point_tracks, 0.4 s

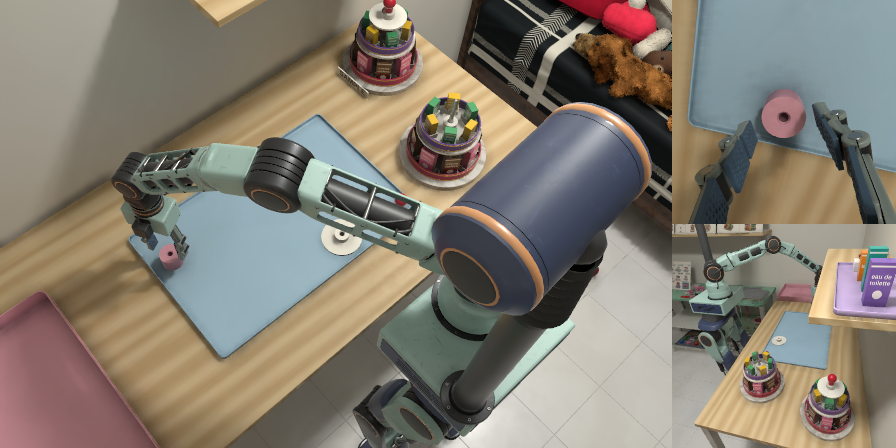R -372 50 1452, -2 49 87, 94 30 -15, 62. Base. Camera 1374, 2 -49 -87
0: (153.8, 218.4, 1.348)
1: (149.1, 239.8, 1.458)
2: (182.7, 251.2, 1.446)
base: (0.000, 0.000, 0.000)

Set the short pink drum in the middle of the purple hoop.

0: (155.4, 221.9, 1.360)
1: (150.6, 242.8, 1.471)
2: (183.8, 254.4, 1.458)
